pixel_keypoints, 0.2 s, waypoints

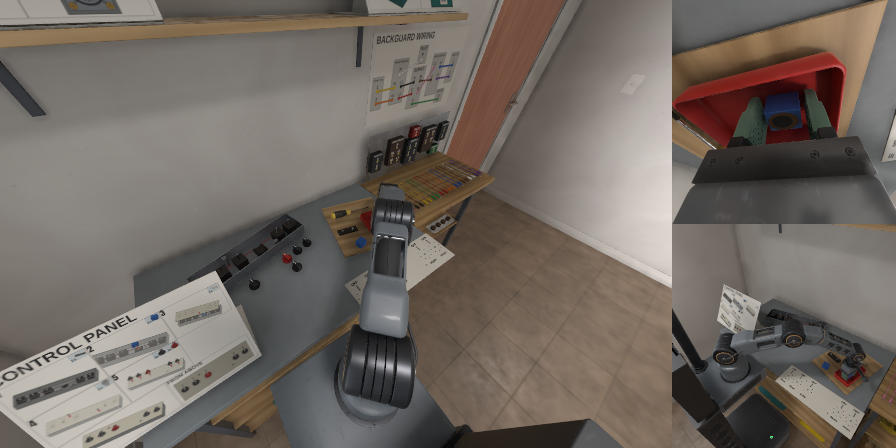R 202 8 1009, 0 70 71, 32 67 -67, 47. Base. Camera 750, 0 -71 -71

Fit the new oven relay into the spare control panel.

R549464478539487485548505475 B500500500
